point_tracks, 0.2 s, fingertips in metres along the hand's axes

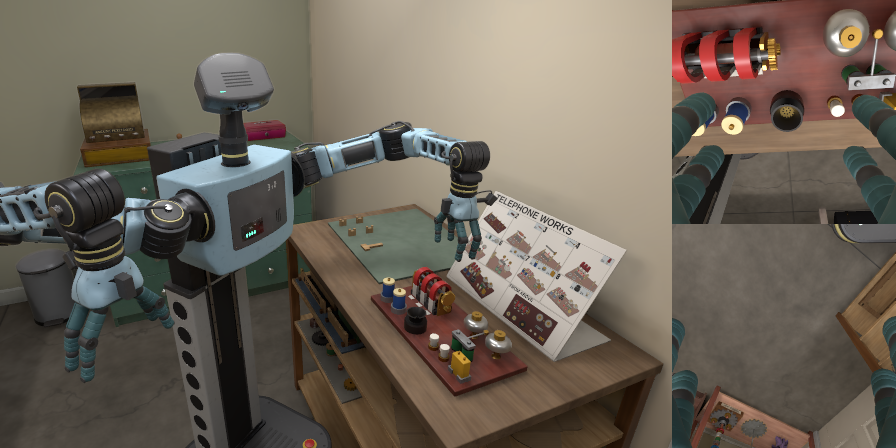R -313 170 659, 1 91 42, 53 -36 77, 112, tips 19 -66 131, 19 66 131, -19 66 131, -19 -66 131. L 286 51 1084, -3 91 42, 30 41 -86, 79, tips 18 47 131, 19 -48 131, -19 -47 131, -19 47 131. Base. Camera 735, -1 -91 -41
0: (103.1, 268.1, 0.609)
1: (77.9, 366.1, 0.609)
2: (159.0, 315.7, 0.710)
3 thumb: (0.019, -0.066, 0.131)
4 index: (0.019, 0.066, 0.131)
5 middle: (-0.019, 0.066, 0.131)
6 ring: (-0.019, -0.066, 0.131)
10: (461.2, 198.0, 1.034)
11: (465.0, 254.0, 1.042)
12: (443.2, 235.5, 1.127)
13 thumb: (0.018, 0.047, 0.131)
14 index: (0.019, -0.048, 0.131)
15 middle: (-0.019, -0.047, 0.131)
16 ring: (-0.019, 0.047, 0.131)
base: (0.000, 0.000, 0.000)

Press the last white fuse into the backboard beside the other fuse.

0: (103.2, 268.1, 0.609)
1: (77.9, 366.1, 0.609)
2: (159.1, 315.8, 0.710)
10: (465.2, 186.5, 1.047)
11: (473.1, 241.3, 1.056)
12: (446.2, 225.2, 1.138)
13 thumb: (0.018, 0.048, 0.131)
15 middle: (-0.019, -0.048, 0.131)
16 ring: (-0.019, 0.048, 0.131)
